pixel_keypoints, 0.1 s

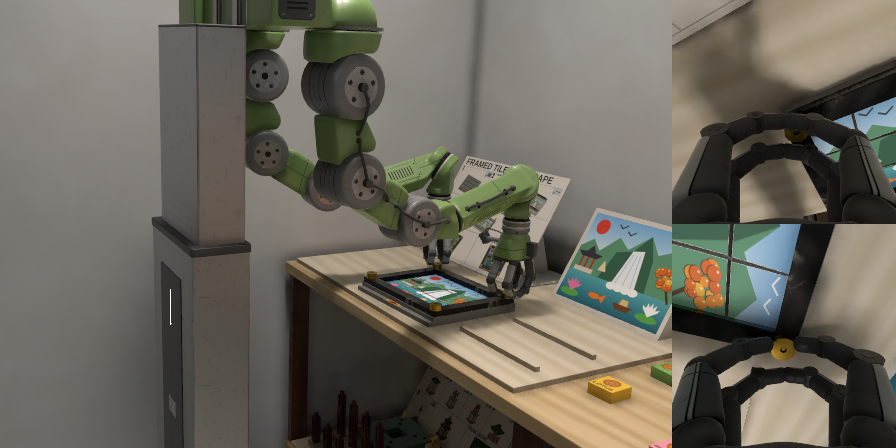R 387 163 1724, -3 97 23, 70 -14 70, 19, tips 18 -17 131, 18 17 130, -18 5 130, -18 -5 129. L 251 102 1956, -2 97 23, 6 23 -97, 0, tips 19 5 128, 18 -5 128, -18 -4 129, -18 6 129. Base. Camera 581, 3 -97 -22

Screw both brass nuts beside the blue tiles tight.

R676530500669609503675606497t500509495i498489495m500490494r500510495 L600490500598560498597556502t500495494i500513489m500513488r500486488
